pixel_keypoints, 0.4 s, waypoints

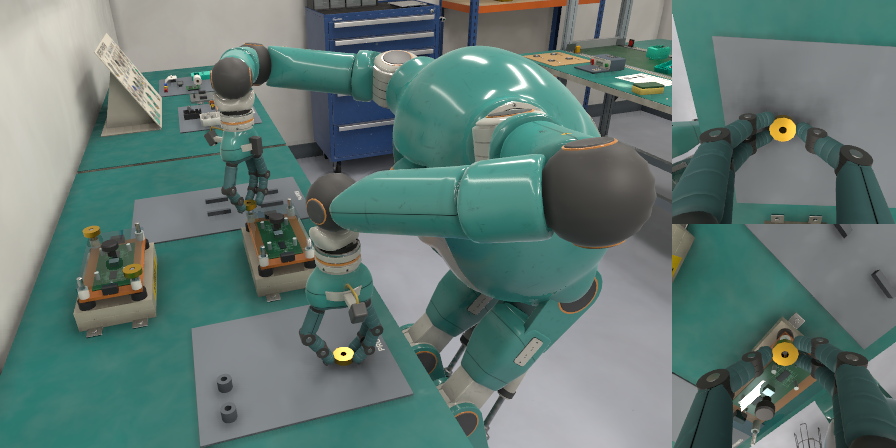R -171 -46 1067, 4 89 46, 49 -42 77, 22, tips 0 -21 146, 12 18 147, -12 19 147. L 10 181 782, 4 89 46, -96 16 -22, 23, tips 0 21 146, 12 -18 147, -12 -20 147. Base. Camera 1347, -5 -88 -46

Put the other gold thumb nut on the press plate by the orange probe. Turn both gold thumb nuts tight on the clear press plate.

R404375501405466511417461491t500508497i500496498m500493498 L499538481493651485511645480t500490497i500503498m500507498
